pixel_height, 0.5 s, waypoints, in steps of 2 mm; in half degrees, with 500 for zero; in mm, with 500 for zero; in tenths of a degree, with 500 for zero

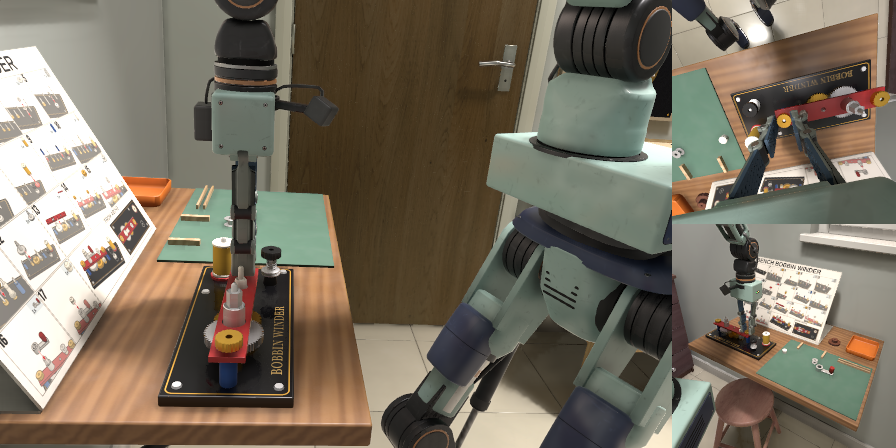R -86 260 583, 1 100 0, 10 0 -99, 25. Base. Camera 1137, 3 35 94, 100 -7 0

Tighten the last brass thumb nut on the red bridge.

R243250438501540500495 B500500500
